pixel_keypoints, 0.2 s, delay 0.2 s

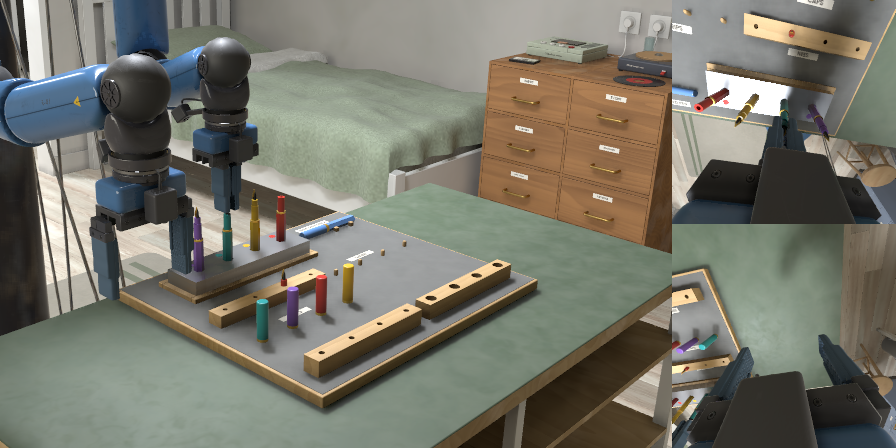R -225 59 1106, -2 93 36, -68 25 -69, 94. L -173 -34 1481, -3 93 36, -68 25 -69, 8. Base. Camera 1474, 3 -93 -36

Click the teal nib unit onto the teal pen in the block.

R306430500349553500270594500 L389366502386477504395472501 B500500500
